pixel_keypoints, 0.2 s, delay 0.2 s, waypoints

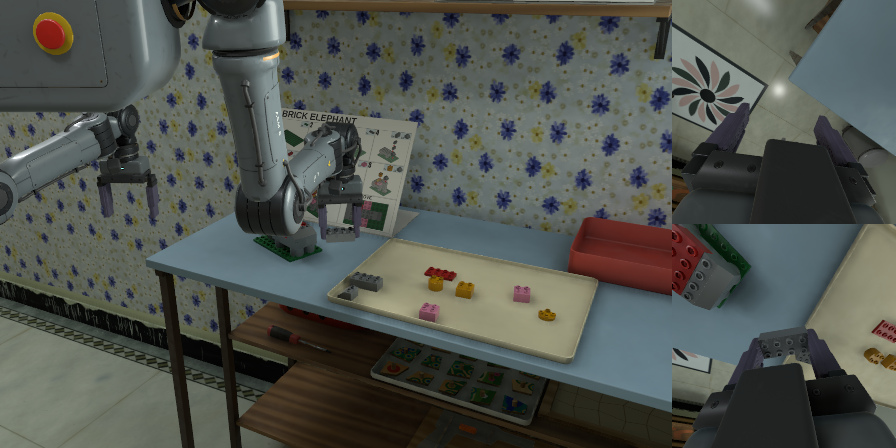R 9 17 1362, 2 93 37, 100 -5 8, 62. L -460 -30 1388, 1 92 38, 100 2 -8, 94. Base. Camera 626, -1 -92 -38

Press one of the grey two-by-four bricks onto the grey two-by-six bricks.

R486420522471499518503494525 L289402500 B500500500
